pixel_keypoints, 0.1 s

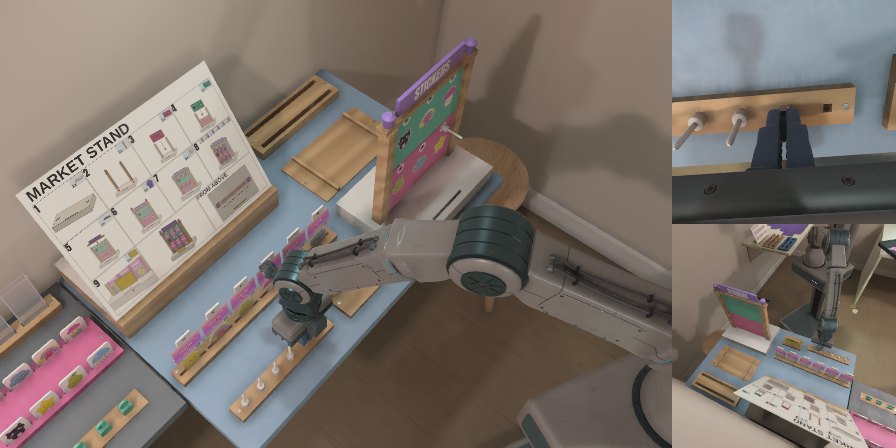R -60 211 1288, -1 57 82, 65 -62 43, 4. Base. Camera 1218, 1 -57 -83

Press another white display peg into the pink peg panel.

R467610486466660489473650487 B500500500
